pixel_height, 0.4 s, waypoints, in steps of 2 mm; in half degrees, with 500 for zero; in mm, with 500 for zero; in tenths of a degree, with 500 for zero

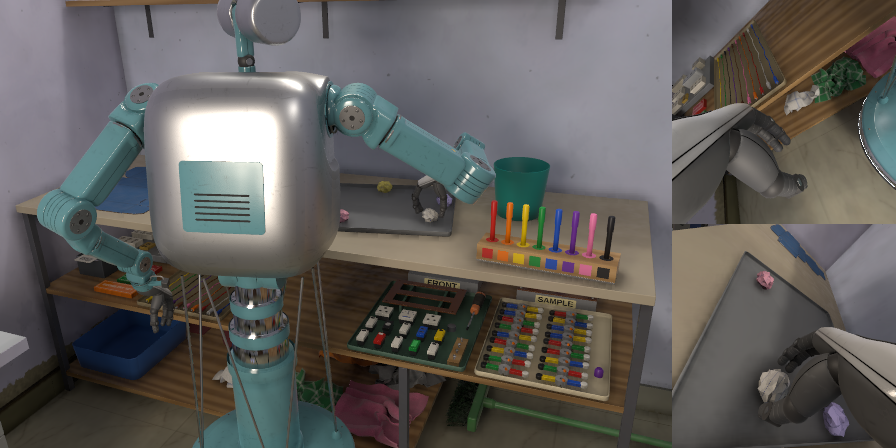R 245 660 1685, 0 100 0, -79 0 62, 58, tips 15 10 125, 23 83 126, 6 82 125. L -516 892 1494, -5 97 -25, -19 -26 -95, 46, tips 15 -16 124, 21 -77 125, 4 -77 125. Base. Camera 1456, -1 38 93, 100 4 0

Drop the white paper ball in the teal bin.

R429212394500500500487t500506500i500492500m500492500 L160323282500500500501t500500500i500500500m500500500
